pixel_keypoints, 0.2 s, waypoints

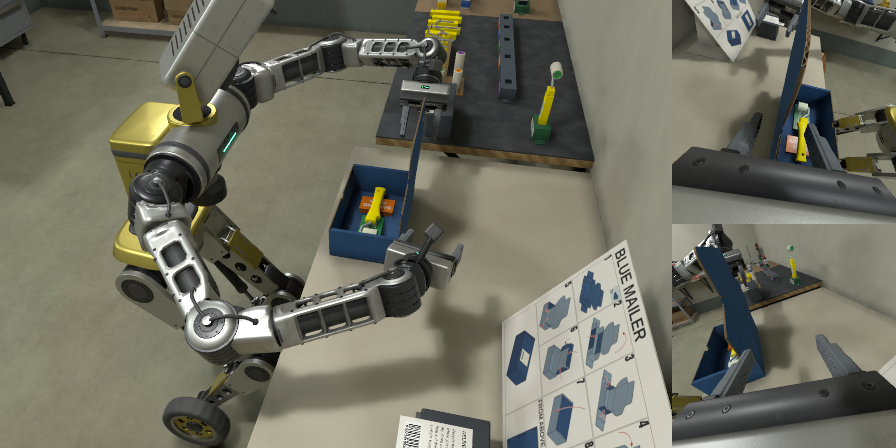R 183 36 1004, 41 -34 84, 90 28 -33, 86. L 191 -209 1241, -18 96 -21, -97 -15 18, 60. Base. Camera 1658, -1 -75 -66

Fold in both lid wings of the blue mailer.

R577567499 L588296499 B500500500
